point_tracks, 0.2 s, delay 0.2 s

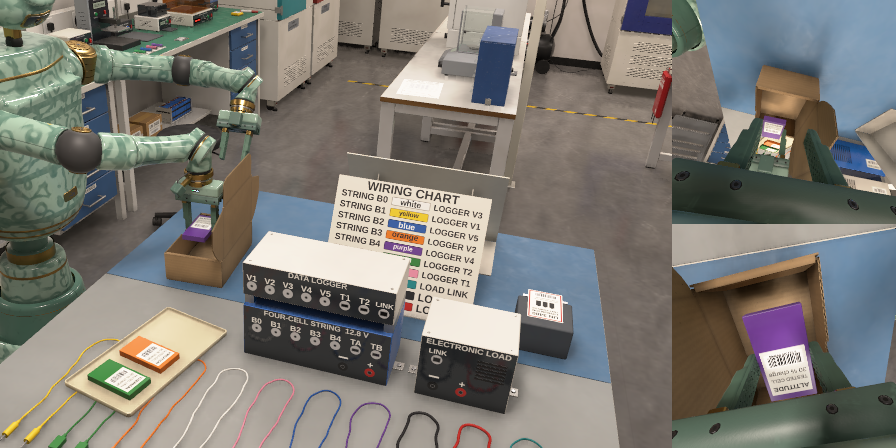R -338 3 1638, -5 88 47, -98 -14 15, 57. L -281 -185 1779, -16 98 -13, 98 14 -16, 50. Base. Camera 893, 5 -88 -46
0: (198.4, 180.6, 1.582)
1: (215.3, 226.3, 1.632)
2: (186.2, 222.1, 1.644)
10: (240.0, 113.3, 1.795)
11: (244.5, 157.0, 1.774)
12: (220.0, 153.8, 1.785)
base: (0.000, 0.000, 0.000)

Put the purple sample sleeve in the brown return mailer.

0: (199.6, 200.7, 1.607)
1: (214.3, 244.8, 1.658)
2: (189.3, 241.0, 1.669)
10: (240.0, 113.3, 1.795)
11: (244.4, 157.0, 1.774)
12: (220.0, 153.9, 1.785)
